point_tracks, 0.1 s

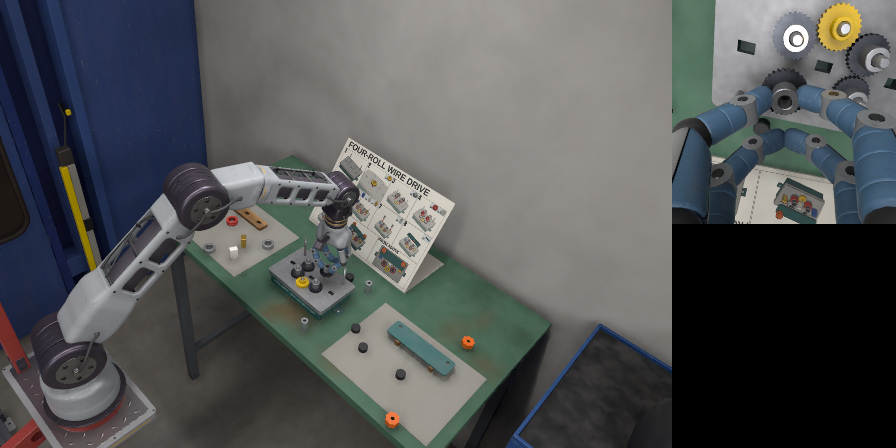R -15 107 1487, -10 75 65, -87 -38 31, 15, tips 19 -14 146, 18 16 146, -18 5 144, -18 -5 144. Base. Camera 1156, 9 -75 -65
0: (333.7, 229.5, 1.409)
1: (335.1, 264.2, 1.482)
2: (324.2, 259.2, 1.492)
3: (0.019, -0.014, 0.146)
4: (0.018, 0.016, 0.146)
5: (-0.018, 0.005, 0.144)
6: (-0.018, -0.005, 0.144)
base: (0.000, 0.000, 0.000)

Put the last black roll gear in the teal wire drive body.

0: (333.4, 230.9, 1.412)
1: (332.5, 264.5, 1.487)
2: (326.1, 261.5, 1.493)
3: (0.019, 0.000, 0.139)
4: (0.018, -0.005, 0.137)
5: (-0.018, -0.007, 0.137)
6: (-0.018, 0.007, 0.137)
